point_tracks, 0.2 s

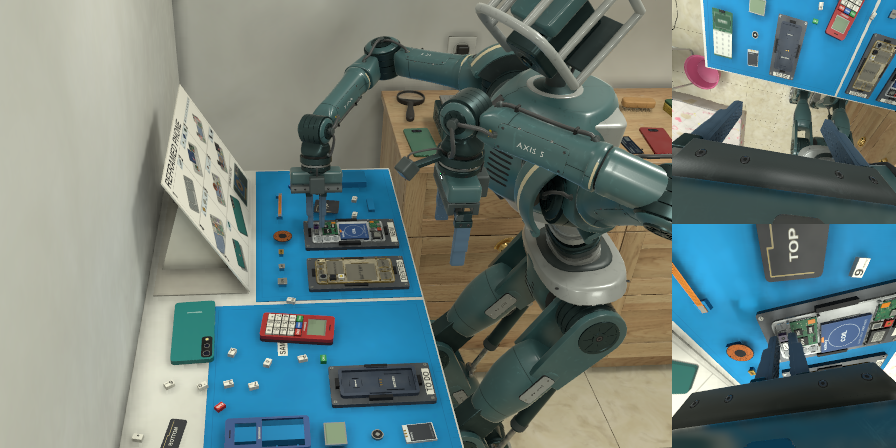R -44 -6 1755, 0 94 34, 100 -3 8, 13. L 176 16 1232, -3 82 57, -8 -57 82, 110. Base. Camera 1032, 3 -82 -57
0: (314.9, 168.0, 1.713)
1: (307.8, 220.4, 1.753)
2: (322.8, 219.9, 1.756)
10: (457.5, 167.0, 1.163)
11: (440.5, 210.0, 1.285)
12: (457.1, 258.8, 1.179)
base: (0.000, 0.000, 0.000)

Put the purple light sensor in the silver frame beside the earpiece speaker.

0: (315.2, 168.1, 1.703)
1: (307.9, 219.4, 1.751)
2: (322.9, 219.0, 1.754)
